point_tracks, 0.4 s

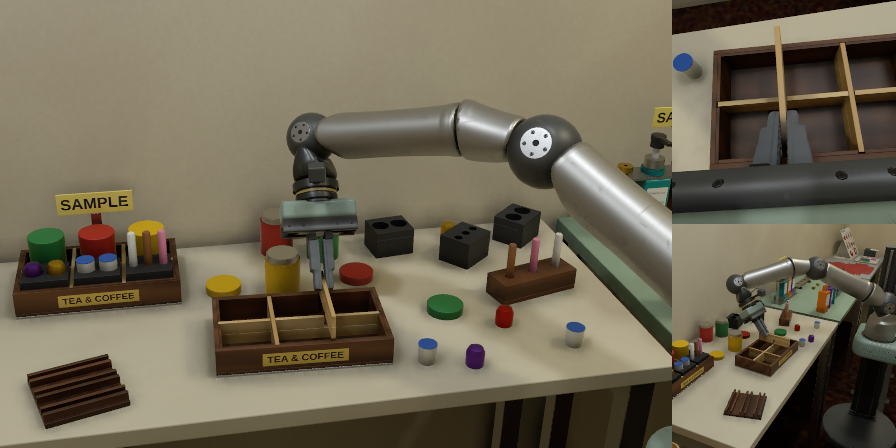R -19 86 1365, 8 97 -22, -99 5 -14, 5. Camera 1573, 2 -90 -44
0: (316.0, 202.3, 1.392)
1: (330.8, 280.8, 1.367)
2: (313.8, 281.8, 1.363)

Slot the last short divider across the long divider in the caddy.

0: (316.0, 209.2, 1.397)
1: (329.1, 287.5, 1.371)
2: (315.5, 288.4, 1.368)
